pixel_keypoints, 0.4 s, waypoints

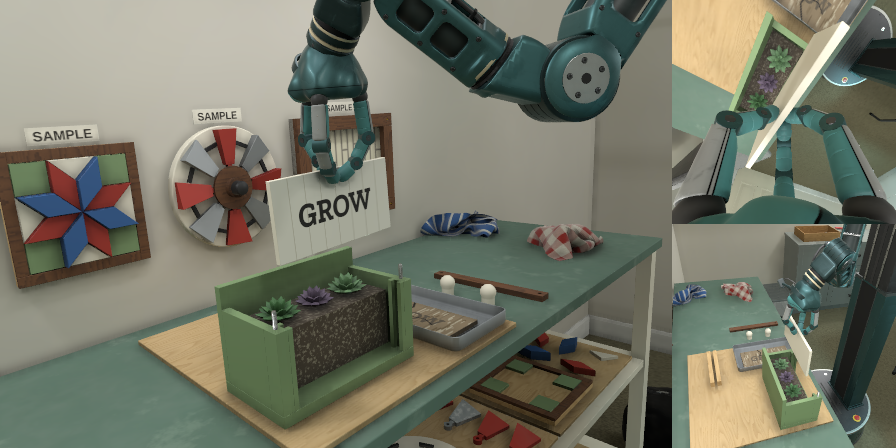R -1 -66 641, 8 96 26, 68 14 -72, 5, tips 0 -15 152, 8 4 150, -8 4 150. Base. Camera 361, -7 -98 -21

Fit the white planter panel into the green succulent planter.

R496319448499466448510468453t500515492i499491498m501492497 B500500500
